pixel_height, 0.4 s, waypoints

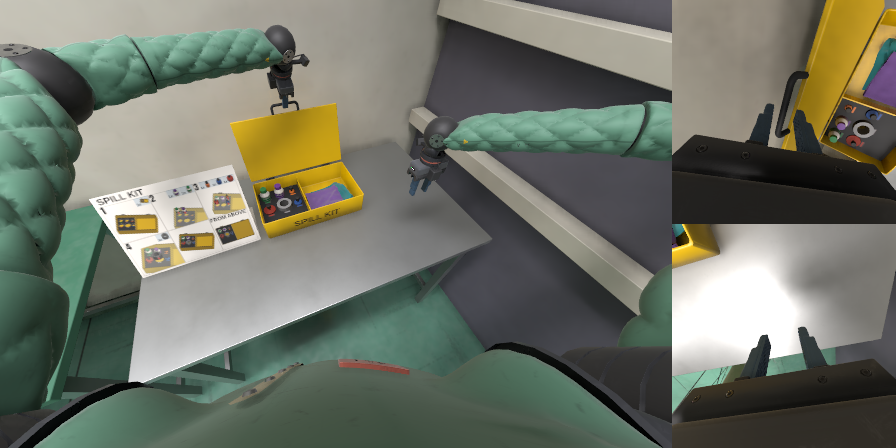R 285 543 568, 0 100 0, 92 0 38, 40. L -194 378 868, -17 89 43, 33 46 -82, 29. Base. Head -5 52. Camera 755, 0 79 61, 100 0 0

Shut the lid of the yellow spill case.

R417189212500500500500 L283103363500500500500 B500500500
